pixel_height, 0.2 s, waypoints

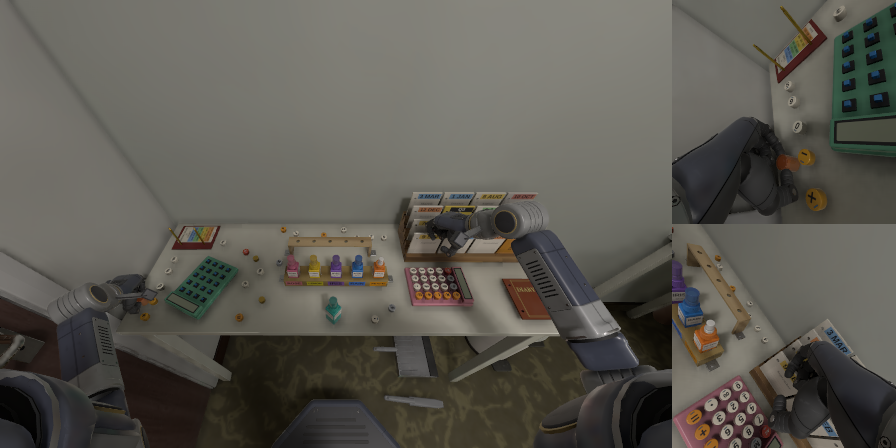R 281 541 407, 0 100 0, -42 0 91, 15, tips 18 25 107, 17 67 108, 7 44 74, -10 41 66, -21 39 60. L -572 681 311, -20 98 -6, 26 0 -97, 9, tips 17 -28 106, 18 -61 108, 7 -43 74, -10 -41 66, -21 -39 59. Base. Head 0 48. Camera 694, 0 74 67, 100 0 0

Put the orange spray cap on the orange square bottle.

R437244153500500500501t500500500i500500500m500500499r500500500l500500499 L138299019500500500491t501492497i501508496m500500497r500500497l501500497 B500500500 E500500
